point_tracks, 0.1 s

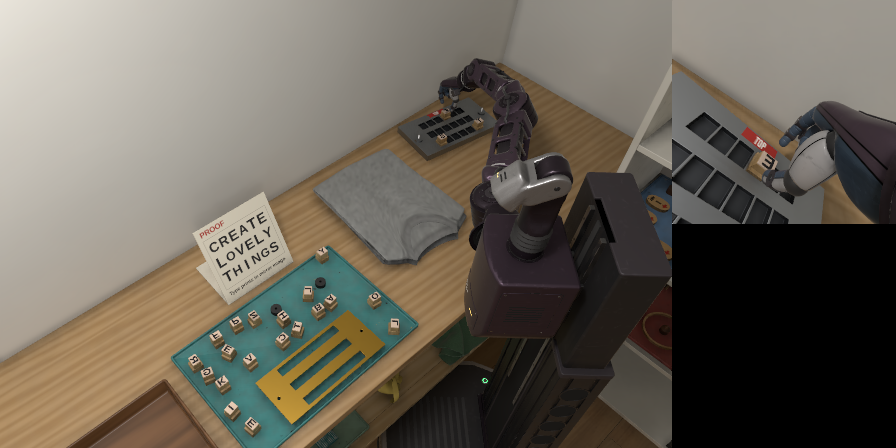R 339 -365 1854, 0 64 77, -53 -65 54, 20, tips 13 16 104, 13 61 105, 6 37 57, -8 34 51, -19 34 46. Base. Camera 1246, 1 -65 -76
0: (451.8, 70.8, 1.761)
1: (450.2, 107.1, 1.843)
2: (441.9, 99.9, 1.865)
3: (0.013, 0.016, 0.104)
4: (0.013, 0.061, 0.105)
5: (0.006, 0.037, 0.057)
6: (-0.008, 0.034, 0.051)
7: (-0.019, 0.034, 0.046)
base: (0.000, 0.000, 0.000)

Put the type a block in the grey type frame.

0: (449.7, 70.6, 1.743)
1: (448.4, 107.3, 1.824)
2: (439.4, 100.1, 1.846)
4: (0.013, 0.063, 0.105)
5: (0.006, 0.037, 0.061)
6: (-0.008, 0.034, 0.053)
7: (-0.018, 0.033, 0.049)
